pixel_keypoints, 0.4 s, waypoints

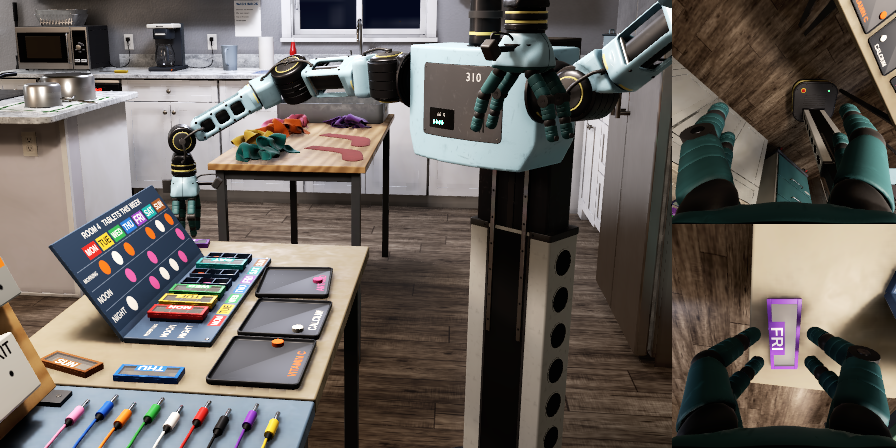R -365 10 1972, 2 97 26, 3 26 -97, 47, tips 19 -32 131, 19 32 131, -19 32 131, -19 -32 131. L 269 -142 1168, 1 96 26, -67 -19 72, 112, tips 19 66 131, 19 -66 131, -19 -66 131, -19 66 131. Base. Camera 572, -1 -96 -26

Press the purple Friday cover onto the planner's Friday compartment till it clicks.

R348435500353499502349511499t500500500i500501501m500501501r500499501 L687227500646346500721360500 B500500500
